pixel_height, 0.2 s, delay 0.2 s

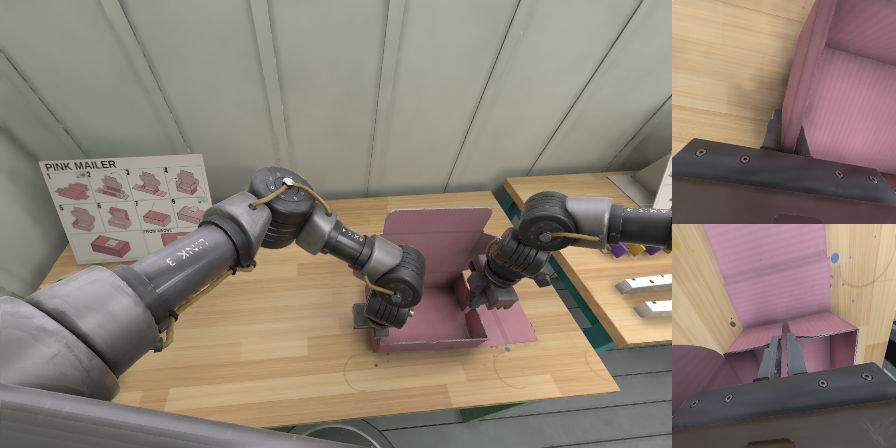R 333 634 301, -5 100 0, 7 1 -100, 9. L 91 691 267, -3 98 20, 100 2 5, 8. Base. Head 8 49. Camera 714, 0 76 65, 100 0 0

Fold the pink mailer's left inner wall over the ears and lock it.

R471302071499500500502 L372322019500500498499 B500500500
